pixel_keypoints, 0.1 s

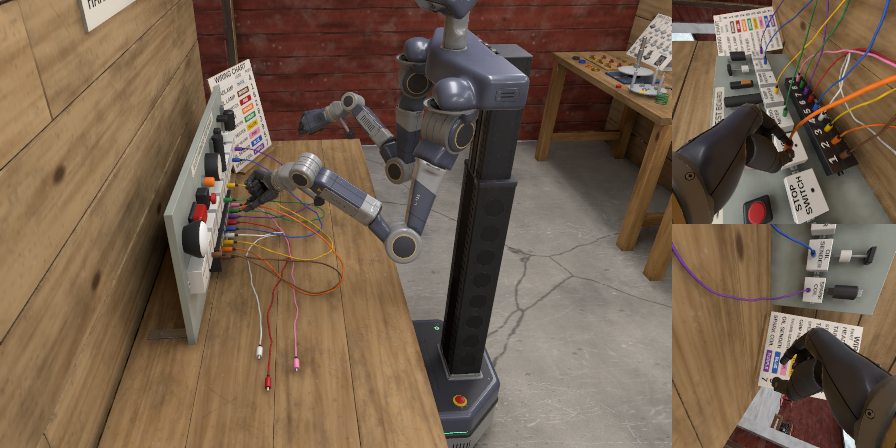R -111 -339 2018, -36 20 91, -88 25 -41, 13, tips 15 27 125, 15 66 125, 6 44 74, -10 41 66, -21 40 59. L -239 -50 1463, -75 62 22, 17 51 -84, 2, tips 15 -35 124, 16 -58 126, 7 -45 63, -10 -43 56, -21 -42 51. Base. Camera 1733, 0 -85 -52

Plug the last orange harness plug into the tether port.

R480347500473363499467365501t500500499i500499500m500500500r500500500l500500499 L435431508403473514403469509t502484494i503517493m500500500r500501500l500500500 B500500500
